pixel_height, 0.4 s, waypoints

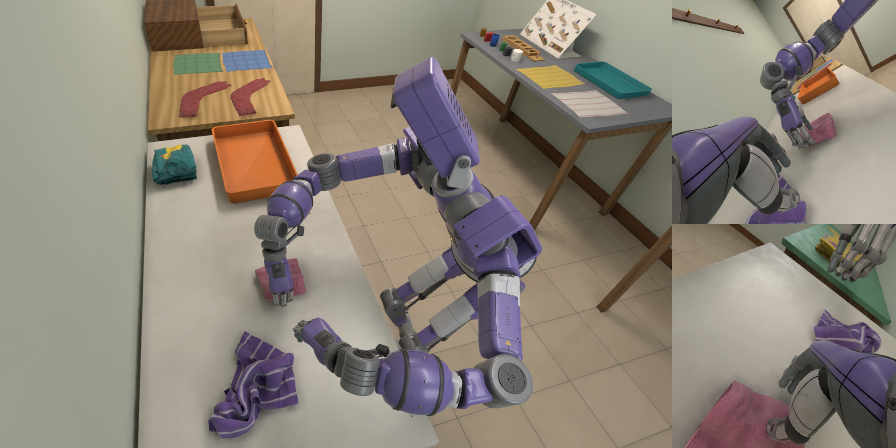R -104 987 692, -7 97 25, 27 26 -93, 42, tips 15 18 124, 21 75 125, 4 75 125, -12 76 121. L -6 893 479, -21 94 28, 59 35 -73, 30, tips 15 -24 125, 21 -69 125, 4 -70 126, -12 -70 121. Base. Camera 1034, 4 71 70, 100 -5 0

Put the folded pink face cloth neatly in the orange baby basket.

R283292027500499500501t500500500i500500500m500499500r500500500 L314340142500500500499t500500500i500500500r500500500 B500500500
